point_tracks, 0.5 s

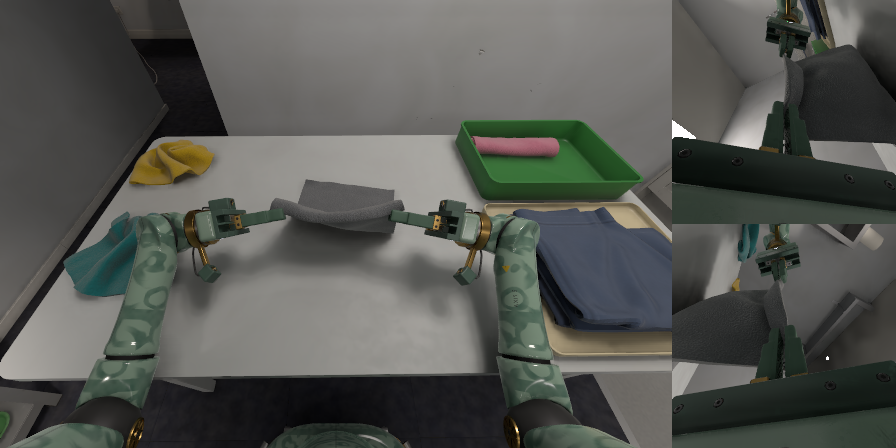R 108 -14 473, -98 -19 0, -1 3 -100, 5. L -105 -16 476, 98 -18 0, -1 -4 100, 4. Base. Head 0 52. Camera 512, 0 -61 -79
0: (461.1, 227.7, 0.473)
1: (393.8, 215.4, 0.486)
2: (396.9, 215.3, 0.461)
10: (211.5, 225.6, 0.475)
11: (278.3, 213.8, 0.488)
12: (275.6, 213.9, 0.464)
base: (0.000, 0.000, 0.000)
head: (-0.001, 0.909)

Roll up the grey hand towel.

0: (462.3, 225.4, 0.476)
1: (395.9, 212.4, 0.484)
2: (399.3, 215.4, 0.458)
10: (210.5, 223.9, 0.480)
11: (276.1, 211.9, 0.484)
12: (273.6, 214.3, 0.465)
